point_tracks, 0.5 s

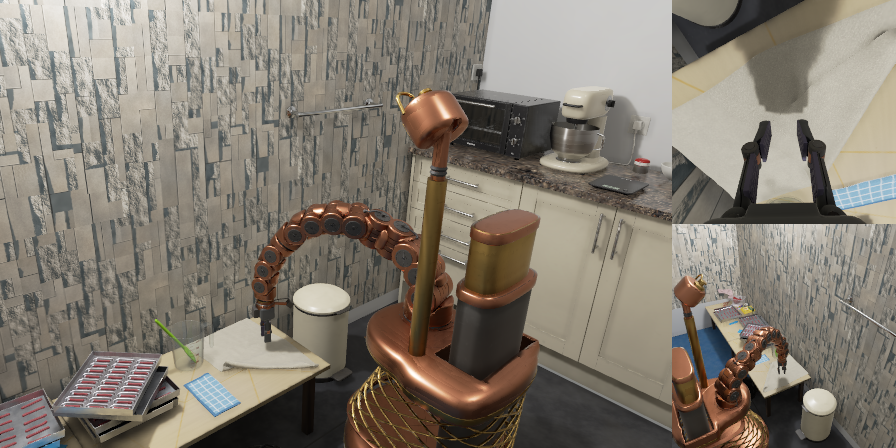R -262 417 2002, -3 93 37, 39 35 -85, 33. Camera 1196, 5 -93 -37
0: (264.4, 306.3, 1.958)
1: (263.0, 330.6, 2.025)
2: (267.0, 338.1, 1.980)

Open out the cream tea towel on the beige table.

0: (253.0, 306.0, 1.986)
1: (252.3, 329.8, 2.053)
2: (254.8, 337.5, 2.006)
